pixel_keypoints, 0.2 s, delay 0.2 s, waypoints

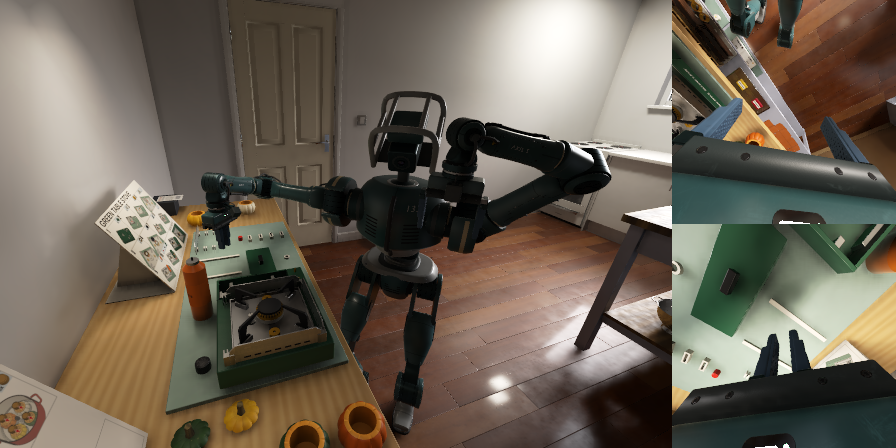R -371 65 1002, -1 91 41, -36 38 -86, 16. L 257 8 696, -3 91 42, 91 20 -37, 110. Base. Camera 618, 2 -91 -42

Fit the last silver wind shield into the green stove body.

R372470566382514560373519566 B500500500
